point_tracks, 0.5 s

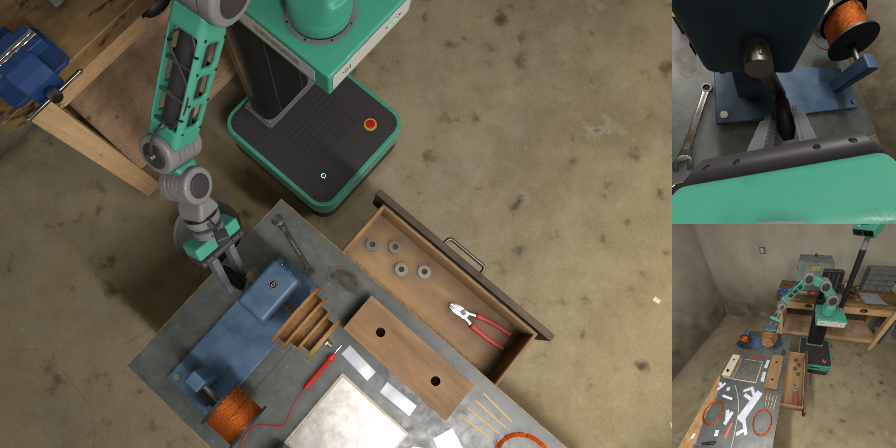R -224 123 1045, 21 76 62, -60 60 -53, 29. Camera 1265, 0 -19 -98
0: (212.8, 238.8, 0.971)
1: (241.0, 271.8, 1.058)
2: (224.9, 286.7, 1.032)

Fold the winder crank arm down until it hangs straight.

0: (226.1, 225.5, 0.984)
1: (255.8, 256.5, 1.076)
2: (234.2, 276.4, 1.040)
